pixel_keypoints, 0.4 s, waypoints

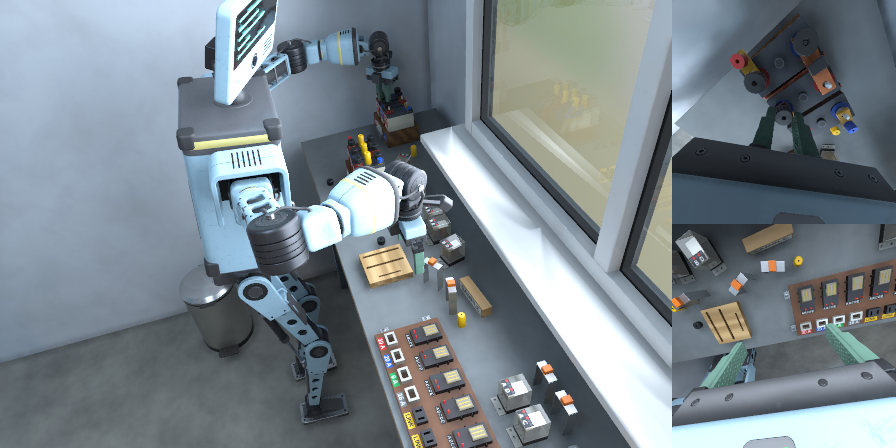R 173 64 1213, 15 74 66, 22 62 -75, 110. L 182 -476 1958, 15 74 65, 79 31 -53, 24. Base. Camera 1113, -15 -74 -65

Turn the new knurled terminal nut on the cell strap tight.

R569481500 L544266500549315494545305505 B500500500
